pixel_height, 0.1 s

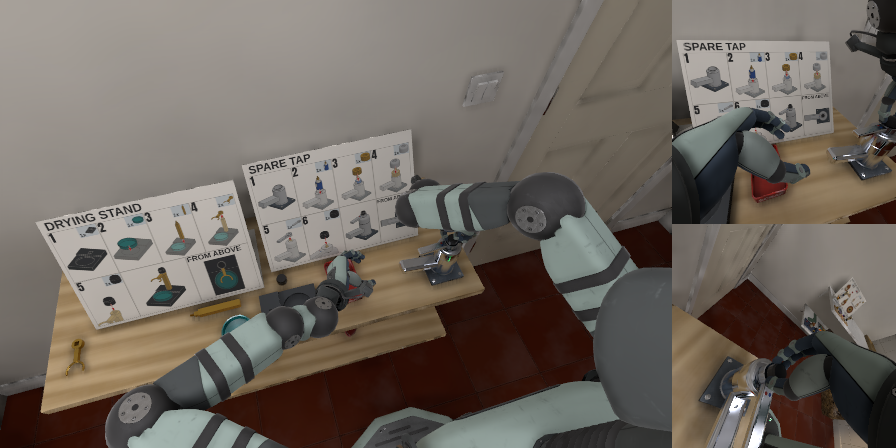R 256 761 475, -1 100 1, 100 1 2, 17, tips 13 24 104, 20 52 105, 5 55 105, -9 36 47. L 44 745 382, 70 65 30, 40 0 -92, 50, tips 12 -8 105, 20 -71 105, 5 -71 105, -8 -34 55. Base. Camera 909, -2 83 56, 100 3 0

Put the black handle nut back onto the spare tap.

R452236146499492501500t500499500i500501500m500501501r500500500 L364269164500500500501t500499500i500500500m500500500r500500500 B500500500
